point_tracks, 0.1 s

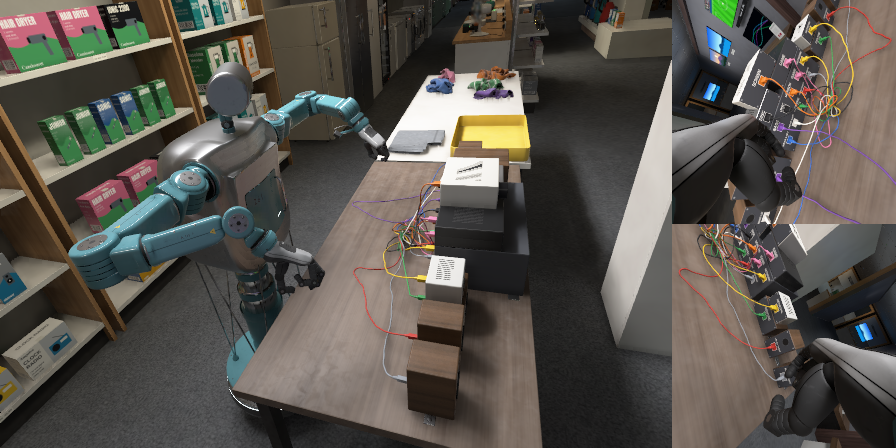R -77 159 910, 15 95 27, 98 -17 5, 18, tips 17 24 107, 17 70 108, 7 44 74. L 167 -240 1489, 32 69 65, -68 -31 66, 9, tips 17 -30 107, 18 -64 108, 6 -44 74. Base. Camera 830, -12 -84 -52
0: (292.2, 243.2, 0.878)
1: (293.5, 293.3, 0.909)
2: (309.6, 290.4, 0.911)
3: (0.017, 0.024, 0.107)
4: (0.017, 0.070, 0.108)
5: (0.007, 0.044, 0.074)
10: (371.0, 133.0, 1.411)
11: (376.3, 158.8, 1.499)
12: (382.1, 160.3, 1.480)
13: (0.017, -0.030, 0.107)
14: (0.018, -0.064, 0.108)
15: (0.006, -0.044, 0.074)
base: (0.000, 0.000, 0.000)

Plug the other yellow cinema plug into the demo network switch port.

0: (292.4, 243.4, 0.878)
1: (293.6, 293.5, 0.909)
2: (309.8, 290.5, 0.911)
3: (0.017, 0.024, 0.106)
5: (0.007, 0.044, 0.075)
10: (371.2, 133.9, 1.415)
11: (376.3, 159.5, 1.504)
12: (382.1, 161.1, 1.485)
13: (0.017, -0.029, 0.107)
15: (0.006, -0.044, 0.073)
